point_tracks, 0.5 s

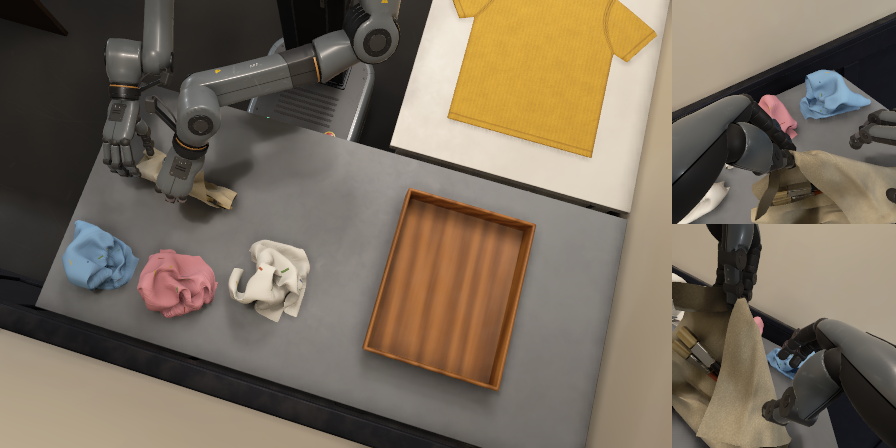R -438 -142 1118, 10 68 73, -26 72 -64, 57, tips 17 10 123, 27 84 124, 6 84 124, -16 84 121. L -347 -84 1049, -30 11 95, 29 -94 20, 0, tips 16 -40 125, 24 -54 126, 6 -52 127, -13 -47 121. Base. Camera 1165, 0 -20 -98
0: (118.0, 115.3, 1.030)
1: (148.7, 149.1, 1.142)
2: (131.2, 171.2, 1.093)
3: (0.017, 0.010, 0.123)
4: (0.027, 0.084, 0.124)
5: (0.006, 0.084, 0.124)
6: (-0.016, 0.084, 0.121)
10: (169.3, 171.3, 0.935)
11: (172.1, 179.0, 1.051)
12: (168.7, 187.7, 1.047)
13: (0.016, -0.040, 0.125)
14: (0.024, -0.054, 0.126)
15: (0.006, -0.052, 0.127)
16: (-0.013, -0.047, 0.121)
base: (0.000, 0.000, 0.000)

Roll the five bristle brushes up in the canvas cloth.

0: (116.3, 111.6, 1.025)
1: (147.6, 144.9, 1.139)
2: (130.1, 167.5, 1.090)
10: (167.3, 168.0, 0.925)
11: (170.3, 176.1, 1.041)
12: (166.9, 184.9, 1.037)
13: (0.019, -0.061, 0.117)
14: (0.023, -0.042, 0.121)
15: (0.006, -0.043, 0.122)
16: (-0.013, -0.048, 0.121)
